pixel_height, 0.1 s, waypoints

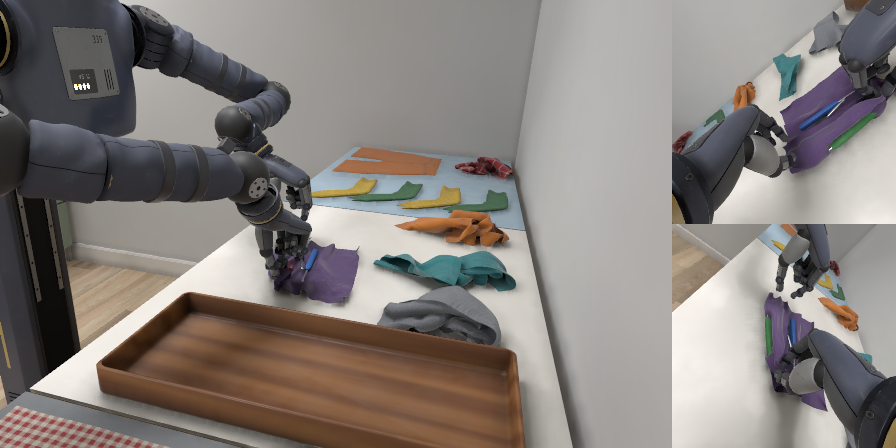R -88 371 780, 1 100 3, 44 -3 90, 0, tips 16 41 123, 16 55 124, 7 45 63, -10 43 56, -22 42 51. L -76 339 947, 10 99 -2, -98 10 16, 10, tips 15 -29 124, 15 -64 125, 6 -44 74, -10 -40 66, -22 -39 59. Base. Camera 401, 1 34 94, 100 -4 0

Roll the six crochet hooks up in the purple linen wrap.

R277269029500501500500t501512495i502487495m500500500r500500500l500500500 L287222061500500500499t500500500i500500500m500500499r500500500l501500499 B500500500
